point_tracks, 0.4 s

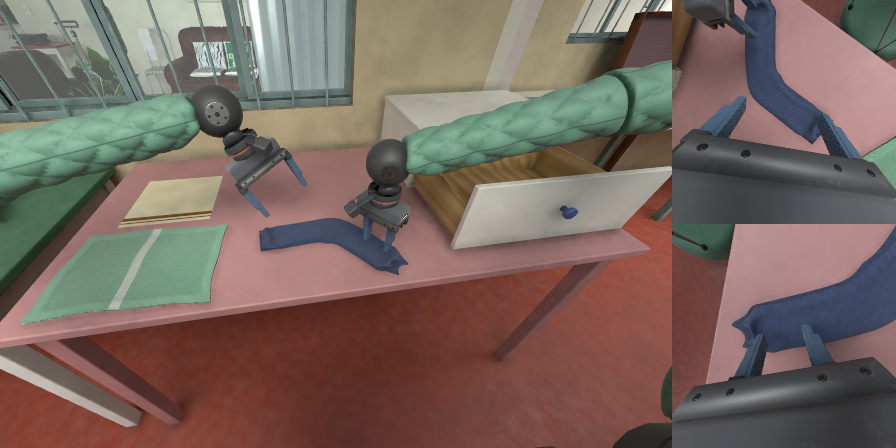R 101 40 636, 0 76 66, -74 -44 51, 50. L -120 -64 594, 46 67 59, -74 65 -16, 100. Base. Camera 494, 0 -76 -66
0: (382.3, 199.4, 0.558)
1: (388.4, 246.4, 0.619)
2: (365.0, 232.8, 0.654)
10: (247.9, 151.3, 0.524)
11: (261.6, 211.9, 0.585)
12: (302.5, 178.4, 0.604)
base: (0.000, 0.000, 0.000)

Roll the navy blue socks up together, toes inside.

0: (382.3, 199.3, 0.558)
1: (388.4, 246.3, 0.619)
2: (365.0, 232.7, 0.654)
10: (254.3, 140.4, 0.514)
11: (294.0, 196.2, 0.554)
12: (314.6, 149.6, 0.586)
